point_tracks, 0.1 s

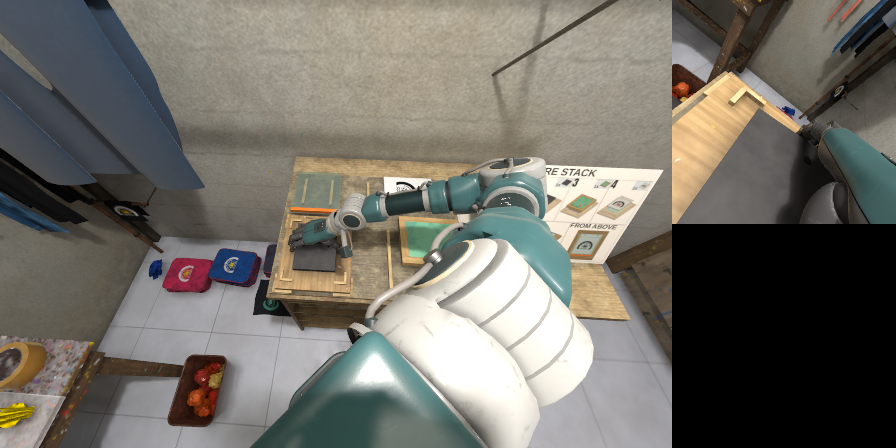R -59 83 776, 0 54 84, -100 -4 2, 96, tips 16 -22 116, 21 124 111, 4 125 112, -12 126 108, -29 121 88. Base. Head -41 57. Camera 734, 0 -54 -84
0: (313.7, 229.6, 0.675)
1: (334.8, 250.4, 0.775)
2: (297.8, 248.7, 0.777)
3: (0.016, -0.022, 0.116)
4: (0.021, 0.124, 0.111)
5: (0.004, 0.125, 0.112)
6: (-0.012, 0.126, 0.108)
7: (-0.029, 0.121, 0.088)
base: (0.000, 0.000, 0.000)
head: (-0.719, 0.999)

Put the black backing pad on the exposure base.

0: (313.4, 229.8, 0.676)
1: (334.3, 250.6, 0.775)
2: (297.4, 248.9, 0.777)
3: (0.021, -0.024, 0.114)
4: (0.021, 0.125, 0.111)
6: (-0.012, 0.127, 0.108)
